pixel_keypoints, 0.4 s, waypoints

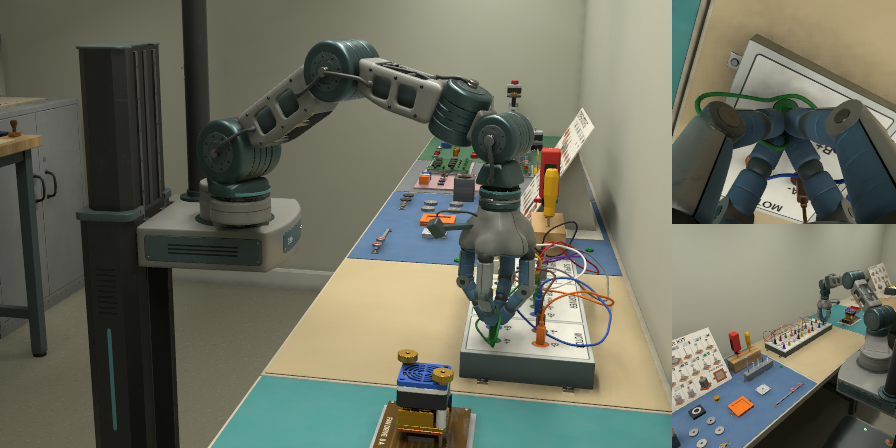R 236 130 1275, 0 97 24, 51 -21 83, 6, tips 0 -12 158, 13 0 158, 0 14 158, -12 0 158. Base. Camera 525, 1 -97 -24

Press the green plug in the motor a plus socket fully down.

R660520501654638503658633499t500515493i481500490m500482490r520500489 B500500500
